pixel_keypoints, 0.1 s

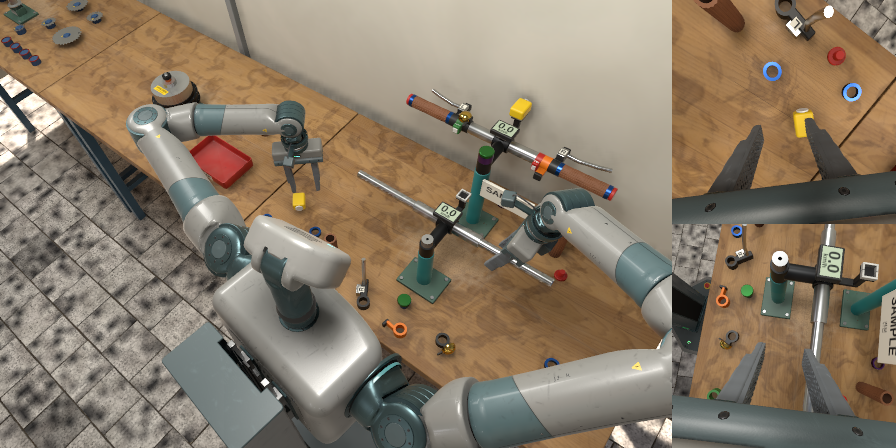R 357 68 1153, -18 36 92, 64 -67 38, 51. L -86 -107 1495, 10 57 81, -99 8 6, 57. Base. Camera 1279, -9 -57 -82

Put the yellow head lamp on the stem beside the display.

R695531491660577490677544491 L454406530448448528474444529
